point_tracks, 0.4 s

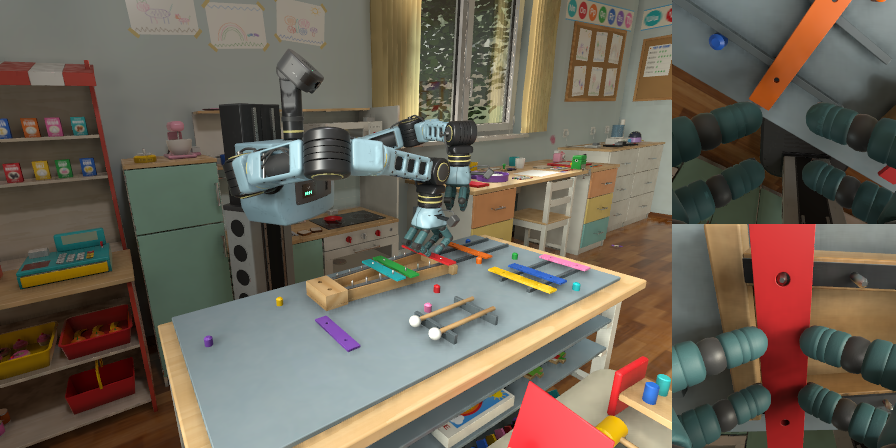R 236 84 941, 2 96 27, -86 16 -48, 15, tips 19 -15 109, 19 15 109, -19 16 109, -19 -15 109. L 347 -35 1047, 4 96 27, -42 27 -87, 20, tips 19 18 109, 19 -18 109, -19 -19 109, -19 18 109. Base. Camera 390, -4 -96 -27
0: (428.4, 210.2, 0.908)
1: (431.2, 253.9, 0.949)
2: (421.3, 256.6, 0.932)
3: (0.019, -0.015, 0.109)
4: (0.019, 0.015, 0.109)
5: (-0.019, 0.016, 0.109)
6: (-0.019, -0.015, 0.109)
10: (457.6, 169.3, 1.014)
11: (454.6, 212.7, 1.029)
12: (456.4, 209.4, 1.064)
13: (0.019, 0.018, 0.109)
14: (0.019, -0.018, 0.109)
15: (-0.019, -0.019, 0.109)
16: (-0.019, 0.018, 0.109)
base: (0.000, 0.000, 0.000)

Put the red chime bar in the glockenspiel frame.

0: (428.2, 213.3, 0.911)
1: (429.0, 257.4, 0.948)
2: (423.3, 258.9, 0.938)
3: (0.019, -0.009, 0.104)
4: (0.019, 0.004, 0.102)
5: (-0.019, 0.006, 0.102)
6: (-0.019, -0.005, 0.102)
10: (457.6, 169.3, 1.014)
11: (454.6, 212.7, 1.030)
12: (456.4, 209.4, 1.064)
14: (0.019, -0.019, 0.109)
